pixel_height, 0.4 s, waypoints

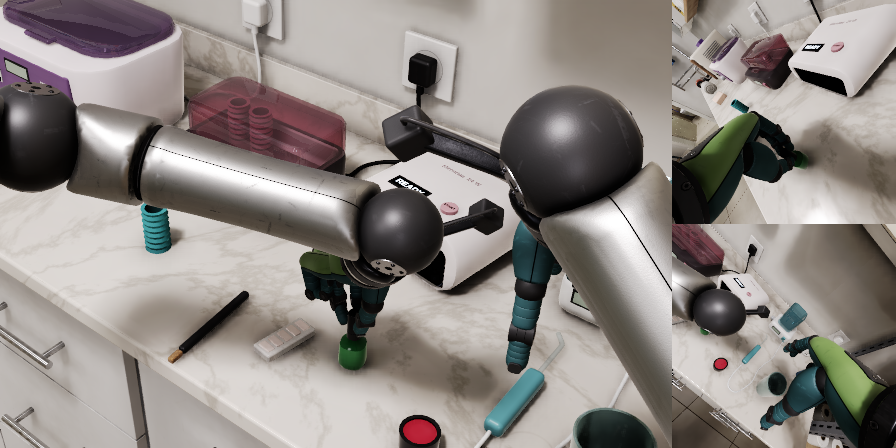R 166 444 508, 0 100 0, 46 0 89, 96, tips 15 -12 123, 23 106 124, 6 106 125, -10 41 66, -21 39 60. L 36 643 713, 0 100 2, 41 2 -91, 6, tips 15 -35 124, 24 -56 125, 5 -57 124, -10 -42 56, -22 -42 51. Camera 709, 1 59 81, 100 -2 0

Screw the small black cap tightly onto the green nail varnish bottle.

R542306264500500500500t500500500i499500500m499500500r500500500l501500501 L354320062500581501494t502483493i498509496m500508497r500500500l501501500
